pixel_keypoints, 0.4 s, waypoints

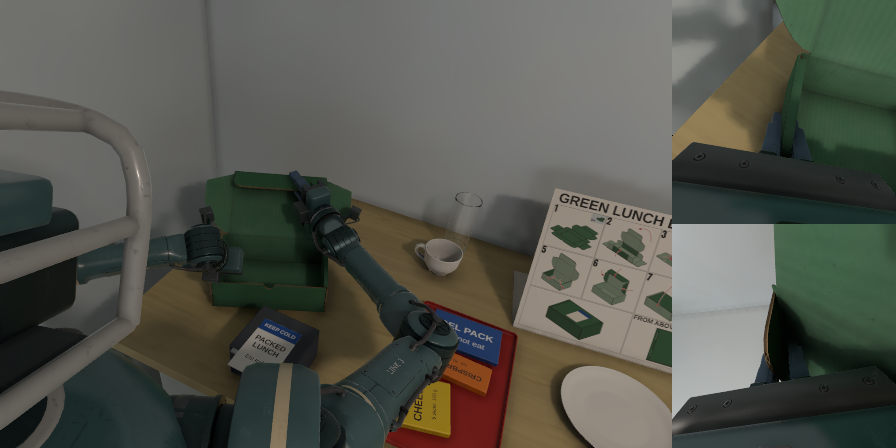R -92 -99 1036, -50 -67 56, -9 68 73, 13. L -250 98 998, -9 29 95, 99 8 7, 9. Base. Camera 719, 9 -80 -59

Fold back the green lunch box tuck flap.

R483482491458424498457449503 L377561512389575512379573512 B500500500
